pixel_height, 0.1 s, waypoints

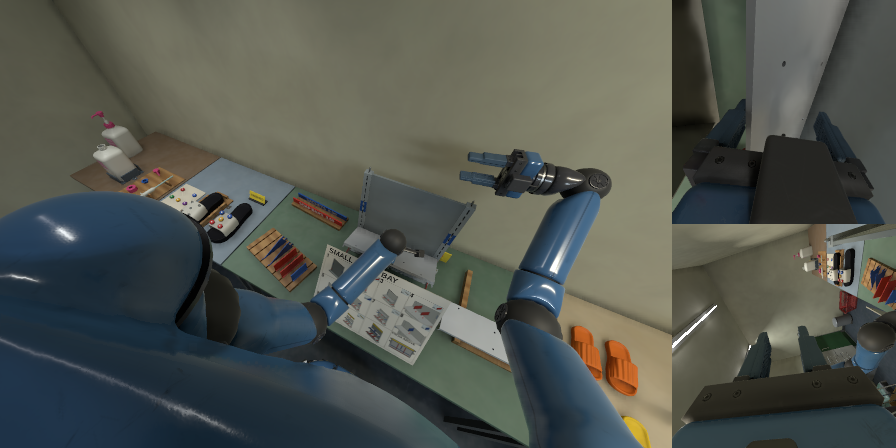R 316 335 436, -93 5 35, 2 100 -9, 40. L 212 748 447, 21 91 37, 43 -42 80, 94. Base. Camera 926, 0 79 62, 100 0 0

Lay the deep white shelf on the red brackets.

R468166591500500500500 L387260132497500502499 B501500500
